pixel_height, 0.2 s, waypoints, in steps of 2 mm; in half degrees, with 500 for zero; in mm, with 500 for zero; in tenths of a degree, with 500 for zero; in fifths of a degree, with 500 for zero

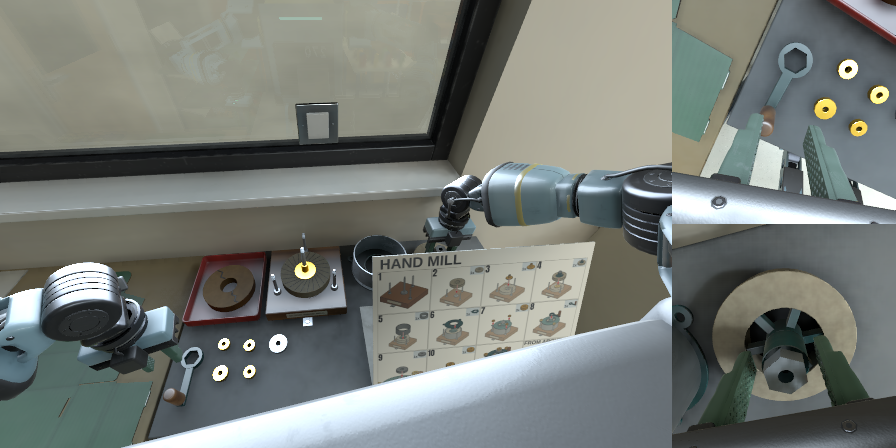R 289 581 467, 1 100 -2, 100 -1 10, 51. L -311 505 162, 0 100 0, 94 0 35, 36. Base. Head -12 45. Camera 1435, 0 71 71, 100 0 0

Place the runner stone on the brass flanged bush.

R437253425500500500500 B500500500 E500500
